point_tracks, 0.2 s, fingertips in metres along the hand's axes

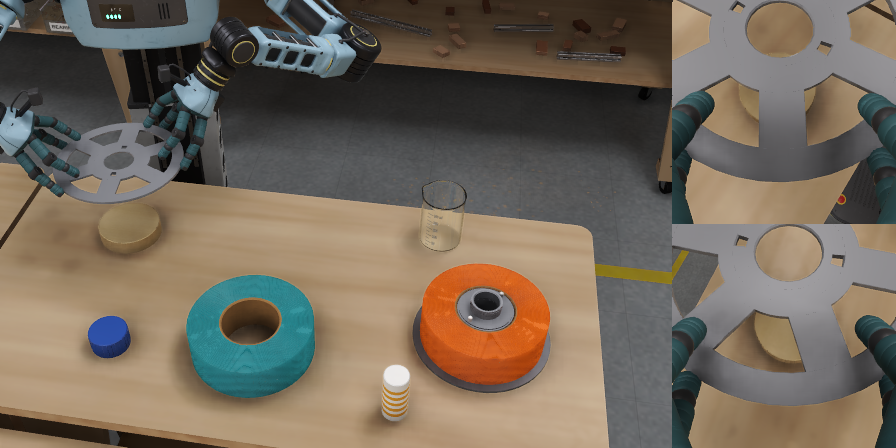R -479 -115 1460, 67 44 59, 19 67 -72, 87, tips 19 -54 132, 19 50 133, -19 70 129, -19 -63 131. L -310 -153 1498, -60 74 29, -42 -61 67, 84, tips 19 51 132, 19 -49 133, -19 -68 129, -19 63 130. Base. Camera 1089, -1 -73 -68
0: (3.2, 123.4, 1.389)
1: (66.2, 140.3, 1.498)
2: (63.6, 177.3, 1.421)
3 thumb: (0.019, -0.054, 0.132)
4 index: (0.019, 0.050, 0.133)
5 middle: (-0.019, 0.070, 0.129)
6 ring: (-0.019, -0.063, 0.131)
10: (201.4, 86.6, 1.463)
11: (156.7, 123.6, 1.533)
12: (173.0, 154.6, 1.463)
13 thumb: (0.019, 0.051, 0.132)
14 index: (0.019, -0.049, 0.133)
15 middle: (-0.019, -0.068, 0.129)
16 ring: (-0.019, 0.063, 0.130)
base: (0.000, 0.000, 0.000)

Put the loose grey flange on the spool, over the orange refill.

0: (4.9, 122.7, 1.390)
1: (68.0, 139.7, 1.499)
2: (65.2, 176.4, 1.422)
5 middle: (-0.019, 0.063, 0.132)
6 ring: (-0.019, -0.054, 0.134)
10: (200.6, 86.6, 1.464)
11: (155.6, 123.2, 1.534)
12: (171.7, 154.3, 1.464)
15 middle: (-0.019, -0.052, 0.133)
16 ring: (-0.019, 0.052, 0.133)
base: (0.000, 0.030, -0.024)
